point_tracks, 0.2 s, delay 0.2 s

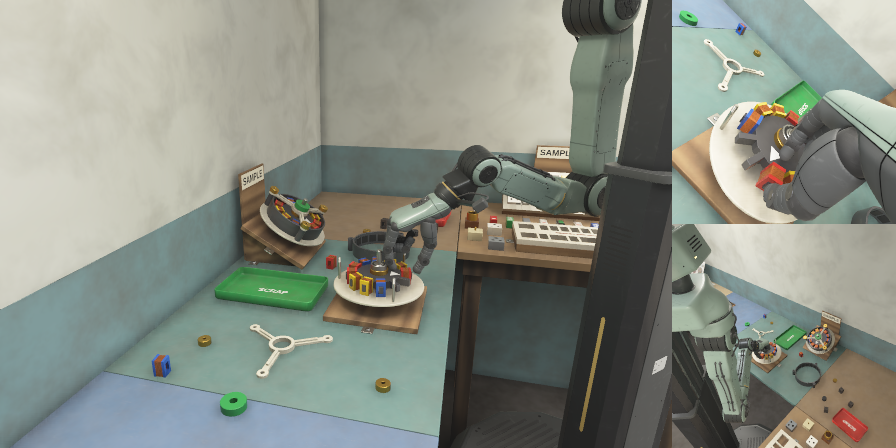R 152 90 1024, -9 94 33, -100 -10 0, 19, tips 19 29 149, 20 83 149, 8 52 88, -13 49 79. Base. Camera 512, 0 -95 -32
0: (412.3, 212.1, 0.985)
1: (413.0, 264.8, 1.024)
2: (395.3, 263.0, 1.024)
3: (0.019, 0.029, 0.149)
4: (0.020, 0.083, 0.149)
5: (0.008, 0.052, 0.088)
6: (-0.013, 0.049, 0.079)
base: (0.000, 0.000, 0.000)

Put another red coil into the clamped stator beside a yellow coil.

0: (406.0, 189.9, 1.016)
1: (408.8, 242.0, 1.055)
2: (390.5, 240.1, 1.058)
3: (0.019, 0.030, 0.149)
4: (0.019, 0.086, 0.150)
5: (0.007, 0.052, 0.088)
6: (-0.013, 0.049, 0.080)
